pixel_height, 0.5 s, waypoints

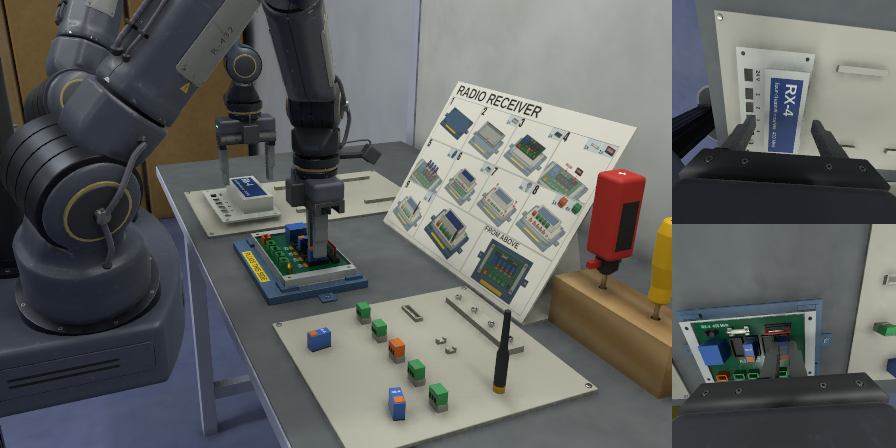R -29 396 901, 0 100 0, 38 0 -92, 12. L -178 378 1218, 0 100 0, 92 0 38, 80. Base. Camera 443, 0 37 93, 100 0 0

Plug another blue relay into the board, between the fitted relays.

R316242055500501500515 L247175065 B500500500
